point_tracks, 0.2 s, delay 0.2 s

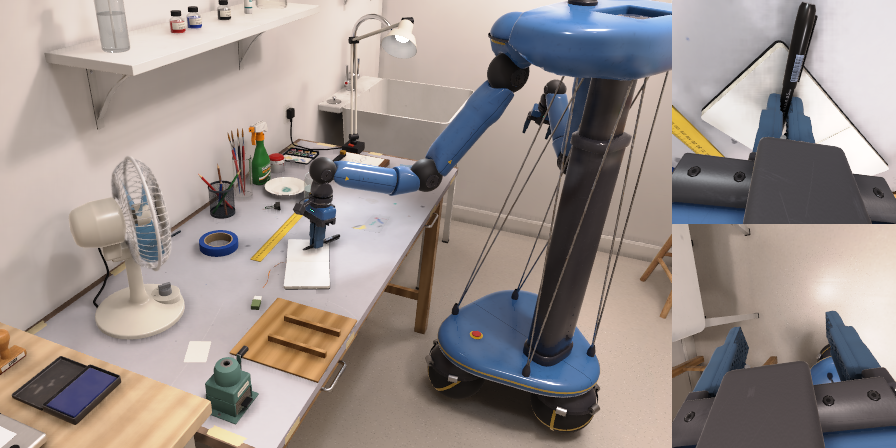R 807 -371 2355, -4 58 82, 94 31 -18, 80. L -57 54 1706, -9 90 43, 63 39 -68, 9. Base. Camera 1660, 2 -87 -48
0: (544.9, 109.1, 2.257)
1: (522.8, 127.6, 2.364)
2: (547.4, 134.5, 2.346)
10: (318.9, 203.8, 1.654)
11: (318.6, 243.4, 1.696)
12: (312.5, 239.3, 1.715)
base: (0.000, 0.000, 0.000)

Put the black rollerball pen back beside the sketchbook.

0: (544.9, 109.2, 2.258)
1: (522.8, 127.6, 2.364)
2: (547.4, 134.6, 2.347)
10: (318.9, 204.7, 1.656)
11: (320.3, 245.4, 1.691)
12: (310.8, 238.9, 1.723)
